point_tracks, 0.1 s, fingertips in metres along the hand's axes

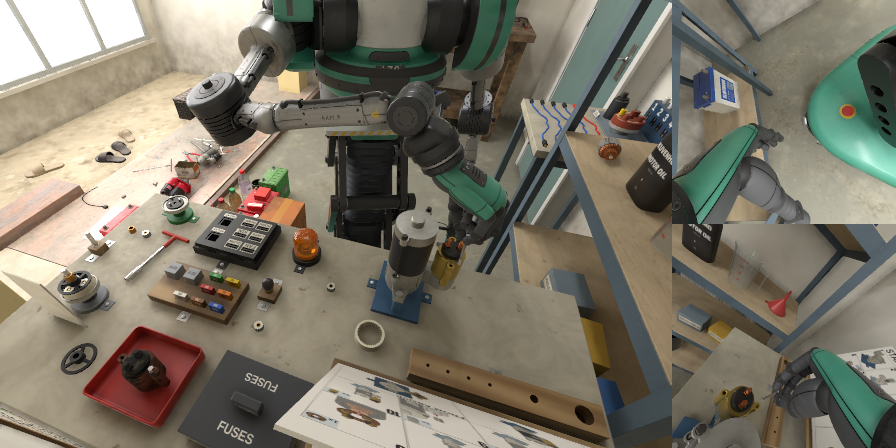R 208 16 496, 6 75 66, 90 25 -35, 0, tips 15 40 125, 25 54 126, 7 51 125, -10 41 59, -22 41 54. L 416 137 1242, -3 30 95, -4 -95 30, 96, tips 15 12 123, 21 -106 124, 4 -106 125, -13 -107 122, -28 -104 102. Base. Camera 1447, 1 -72 -70
0: (485.3, 167.6, 0.416)
1: (459.0, 231.2, 0.500)
2: (472.2, 234.4, 0.493)
3 thumb: (0.015, 0.040, 0.125)
4 index: (0.025, 0.054, 0.126)
5 middle: (0.007, 0.051, 0.125)
6 ring: (-0.010, 0.041, 0.059)
7 little: (-0.022, 0.041, 0.054)
10: (451.0, 251.0, 1.128)
11: (437.5, 243.3, 1.260)
12: (441.5, 272.0, 1.225)
13 thumb: (0.015, 0.012, 0.123)
14 index: (0.021, -0.106, 0.124)
15 middle: (0.004, -0.106, 0.125)
16 ring: (-0.013, -0.107, 0.122)
17 little: (-0.028, -0.104, 0.102)
base: (0.000, 0.000, 0.000)

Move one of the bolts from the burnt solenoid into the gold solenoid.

0: (482.6, 169.2, 0.416)
1: (456.4, 231.5, 0.501)
2: (469.7, 234.8, 0.494)
3 thumb: (0.015, 0.046, 0.123)
4 index: (0.023, 0.050, 0.124)
5 middle: (0.006, 0.049, 0.124)
7 little: (-0.021, 0.041, 0.054)
10: (450.9, 251.1, 1.128)
11: (437.5, 243.3, 1.259)
12: (441.5, 272.0, 1.225)
